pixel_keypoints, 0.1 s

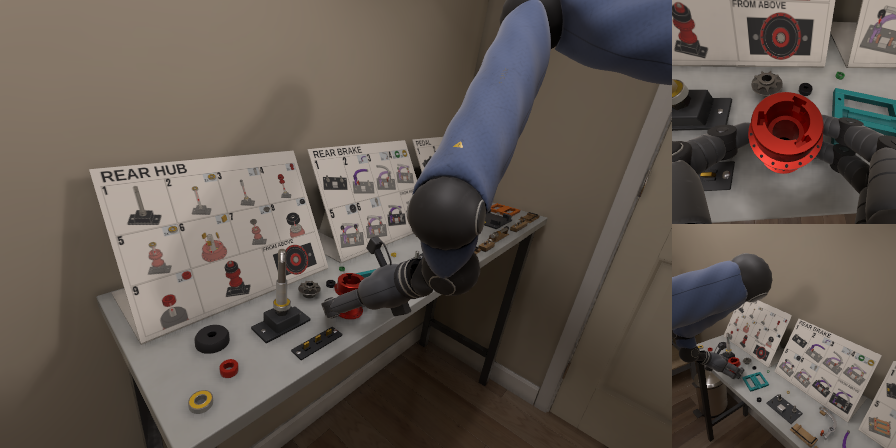R 22 150 679, -52 34 78, 78 -19 60, 60, tips 0 -42 168, 15 40 169, -15 40 169. Base. Camera 421, 7 -92 -38

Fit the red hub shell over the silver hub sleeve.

R547593501492622497525602503t500500500i500500500m500500500
